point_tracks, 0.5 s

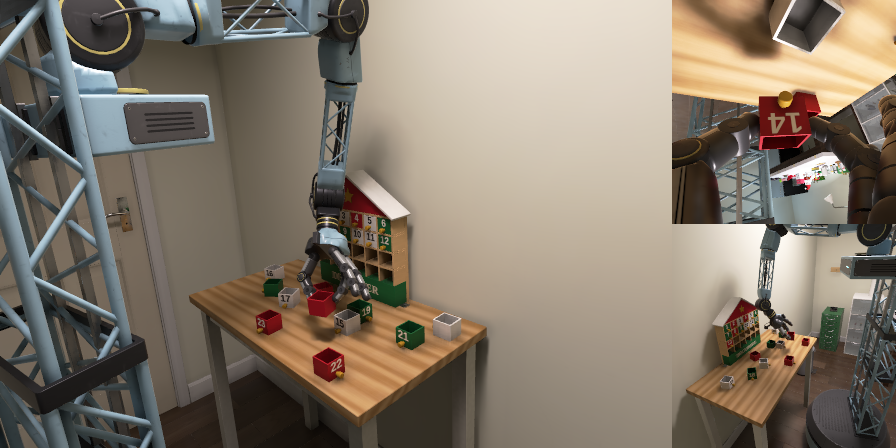R -29 182 1055, -3 93 -36, 89 -14 -43, 46, tips 0 -36 176, 30 103 173, 0 33 177, -30 100 174. Camera 562, -7 -97 -25
0: (325.5, 249.3, 1.098)
1: (312.6, 294.9, 1.069)
2: (335.2, 293.2, 1.041)
3: (0.000, -0.036, 0.176)
4: (0.030, 0.103, 0.173)
5: (0.000, 0.033, 0.177)
6: (-0.030, 0.100, 0.174)

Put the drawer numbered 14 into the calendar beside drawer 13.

0: (302.6, 241.5, 1.162)
1: (310.8, 283.3, 1.118)
2: (327.7, 276.6, 1.132)
3: (0.000, -0.023, 0.173)
4: (0.030, 0.096, 0.176)
5: (0.000, 0.014, 0.172)
6: (-0.030, 0.095, 0.177)
